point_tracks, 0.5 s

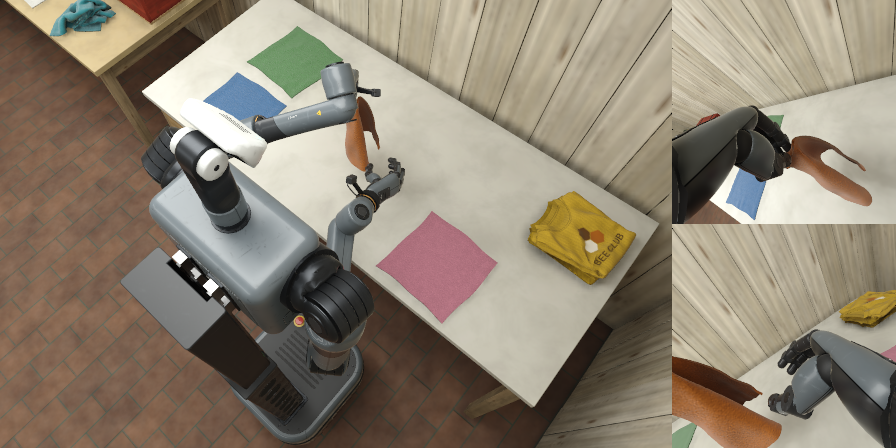R 127 -163 1389, -11 -61 78, 99 -14 3, 41, tips 17 18 123, 26 75 125, 6 76 125, -15 76 121. L 39 -335 1347, 4 44 90, -9 90 -44, 0, tips 16 -44 121, 25 -59 125, 6 -62 126, -13 -52 121. Base. Camera 2230, -4 -44 -90
0: (388.6, 188.7, 1.295)
1: (369.5, 166.3, 1.388)
2: (390.9, 163.2, 1.390)
3: (0.017, 0.018, 0.123)
4: (0.026, 0.075, 0.125)
5: (0.006, 0.076, 0.125)
6: (-0.015, 0.076, 0.121)
10: (348.7, 67.9, 1.239)
11: (348.9, 102.6, 1.343)
12: (349.5, 96.8, 1.351)
13: (0.016, -0.044, 0.121)
14: (0.025, -0.059, 0.125)
15: (0.006, -0.062, 0.126)
16: (-0.013, -0.052, 0.121)
base: (0.000, 0.000, 0.000)

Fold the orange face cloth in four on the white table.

5: (0.006, 0.076, 0.124)
6: (-0.015, 0.075, 0.121)
10: (348.6, 67.9, 1.239)
11: (348.9, 102.6, 1.342)
12: (349.5, 96.8, 1.351)
13: (0.022, -0.072, 0.105)
14: (0.023, -0.038, 0.115)
15: (0.006, -0.047, 0.119)
